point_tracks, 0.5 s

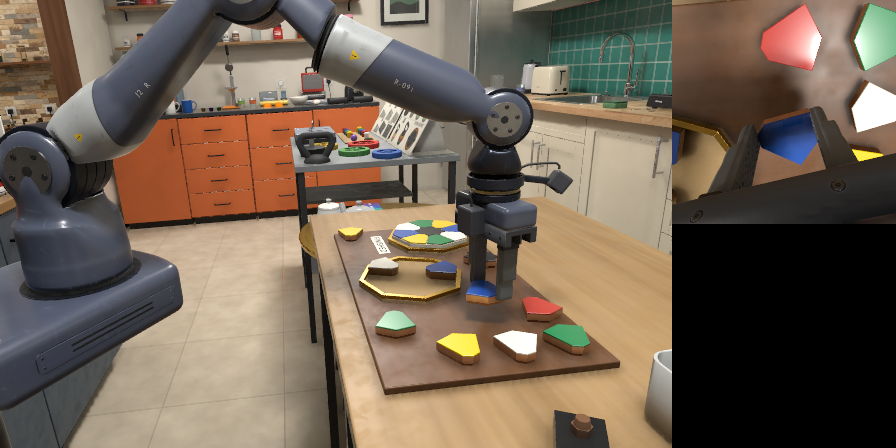R 212 80 655, 6 95 31, 32 27 -91, 48. Base. Camera 348, -5 -95 -30
0: (493.1, 196.8, 0.618)
1: (475.0, 272.3, 0.685)
2: (505.4, 291.2, 0.624)
base: (0.000, 0.000, 0.000)

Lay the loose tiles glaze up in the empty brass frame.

0: (436.1, 181.9, 0.664)
1: (437.4, 254.7, 0.727)
2: (432.9, 269.6, 0.674)
